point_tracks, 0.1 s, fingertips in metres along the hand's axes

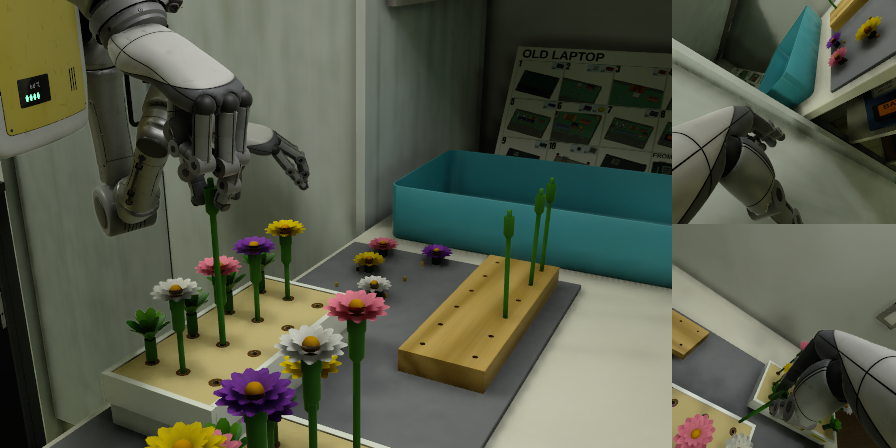R -110 -29 664, 2 94 34, 83 17 -52, 1, tips 16 37 135, 17 62 136, 7 47 72, -11 45 65. L -119 -63 1326, 19 75 63, -97 22 3, 104, tips 9 10 133, 25 -112 135, 6 -113 135, -11 -113 131. Base. Camera 459, -1 -94 -34
0: (200.4, 52.5, 0.624)
1: (201.9, 188.7, 0.670)
2: (219.8, 192.3, 0.659)
3 thumb: (0.016, 0.037, 0.135)
4 index: (0.017, 0.062, 0.136)
5 middle: (0.007, 0.047, 0.072)
6 ring: (-0.011, 0.045, 0.065)
10: (249.8, 131.0, 1.251)
11: (233.6, 195.0, 1.328)
12: (301.6, 179.5, 1.324)
13 thumb: (0.009, 0.010, 0.133)
14 index: (0.025, -0.112, 0.135)
15 middle: (0.006, -0.113, 0.135)
16 ring: (-0.011, -0.113, 0.131)
base: (0.000, 0.000, 0.000)

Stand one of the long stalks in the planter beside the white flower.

0: (199.4, 56.5, 0.624)
1: (200.9, 192.3, 0.670)
2: (218.0, 195.9, 0.659)
3 thumb: (0.017, 0.044, 0.133)
4 index: (0.018, 0.055, 0.134)
5 middle: (0.007, 0.047, 0.073)
10: (249.8, 131.0, 1.250)
11: (233.6, 195.0, 1.328)
12: (301.6, 179.5, 1.324)
